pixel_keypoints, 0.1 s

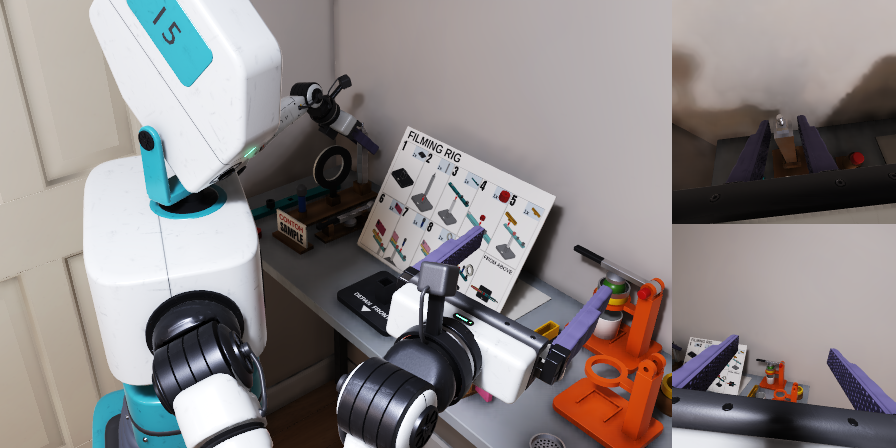R 197 45 746, 62 -36 70, 78 41 -47, 128. L 79 -202 1917, 57 36 74, 62 41 -67, 39. Base. Camera 976, -2 -85 -53

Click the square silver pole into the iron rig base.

L503349500532383507527380493 B500500500
